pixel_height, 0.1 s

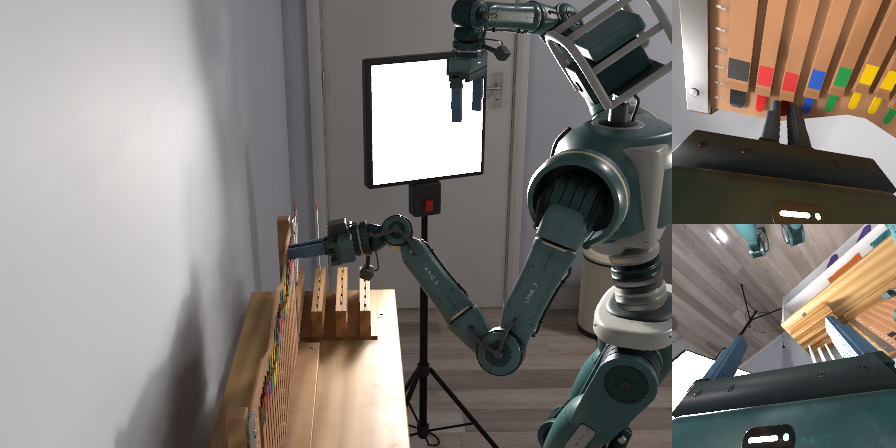R 276 423 1833, 0 100 0, -49 0 -87, 110. L -102 634 1560, -98 17 2, -2 0 -100, 11. Base. Camera 849, -1 35 94, 100 3 0

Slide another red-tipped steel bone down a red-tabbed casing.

R466110427 L300249219500500500510 B500500500
